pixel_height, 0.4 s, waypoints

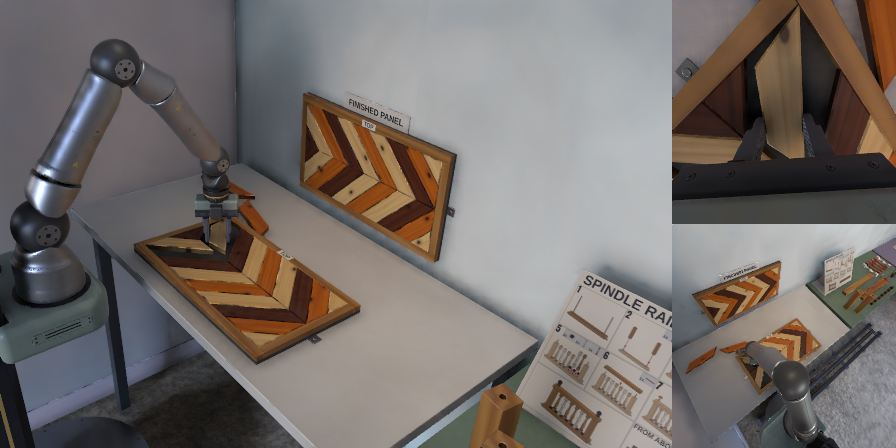R -264 871 1454, 0 100 0, 99 0 11, 43. Base. Camera 888, 3 49 87, 100 -6 0

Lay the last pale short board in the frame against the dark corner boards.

R217236017500500500515 B500500500
